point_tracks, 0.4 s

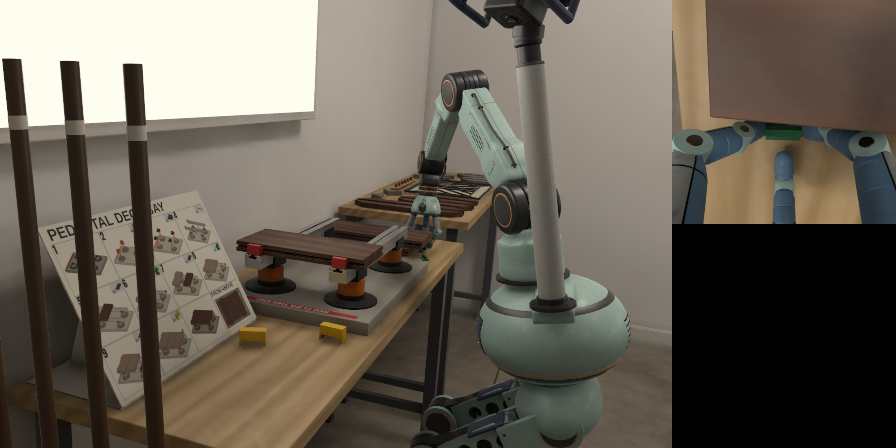R 271 59 1958, -9 99 9, -70 -13 70, 31, tips 0 -26 147, 21 13 147, -17 10 147. Base. Camera 499, 5 -97 -22
0: (425.4, 203.9, 1.948)
1: (427.8, 243.1, 1.940)
2: (414.9, 240.6, 1.976)
3: (0.000, -0.026, 0.147)
4: (0.021, 0.013, 0.147)
5: (-0.017, 0.010, 0.147)
base: (0.000, 0.000, 0.000)

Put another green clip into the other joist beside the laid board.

0: (425.4, 203.9, 1.948)
1: (427.3, 243.0, 1.942)
2: (415.5, 240.8, 1.975)
3: (0.000, -0.028, 0.146)
4: (0.022, 0.013, 0.146)
5: (-0.009, 0.005, 0.146)
